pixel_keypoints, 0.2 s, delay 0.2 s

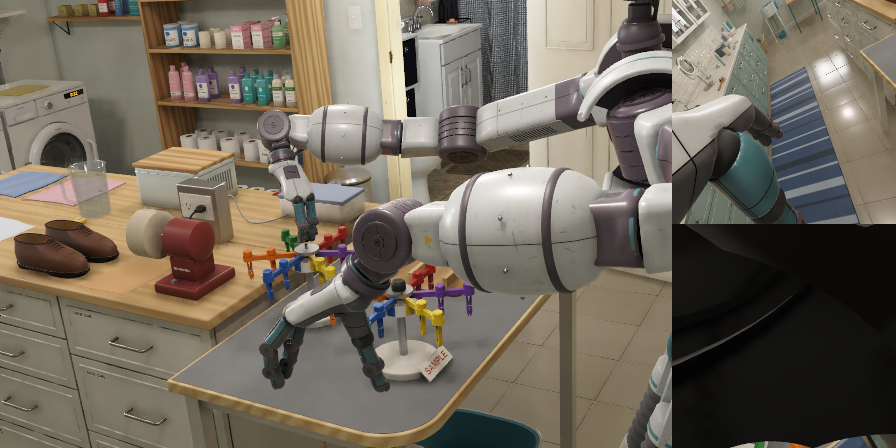R -74 18 2078, 9 93 34, 25 31 -92, 20, tips 22 36 153, 34 76 154, 9 77 155. L -9 208 1215, 9 93 35, 94 3 -34, 119, tips 21 14 152, 30 -130 154, 6 -130 154. Base. Camera 952, -9 -93 -35

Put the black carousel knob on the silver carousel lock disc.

R463443502467512499469517505t501514497i499495499m500492497 L484606500 B500500500
